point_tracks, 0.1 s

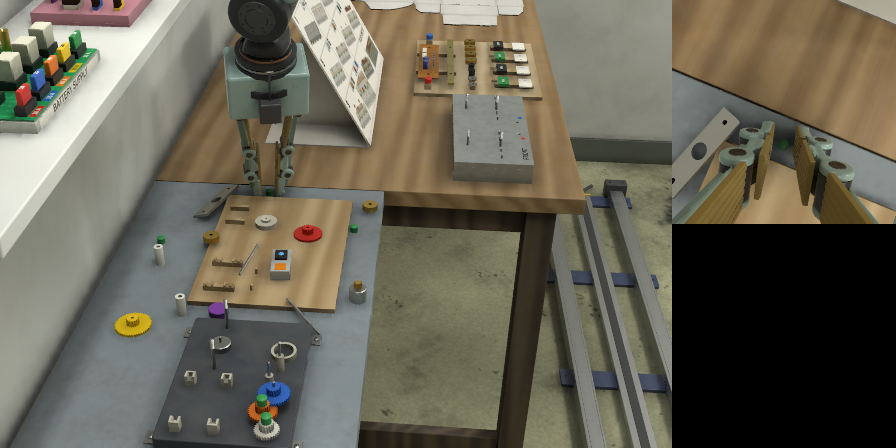R -111 -73 1496, -4 68 73, 99 -9 13, 23. Base. Camera 759, 0 -85 -53
0: (266.3, 122.3, 1.409)
1: (254.3, 179.4, 1.493)
2: (280.6, 177.3, 1.499)
base: (0.000, 0.000, 0.000)

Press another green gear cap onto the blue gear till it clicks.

0: (266.3, 122.3, 1.409)
1: (261.3, 178.8, 1.495)
2: (273.7, 177.8, 1.498)
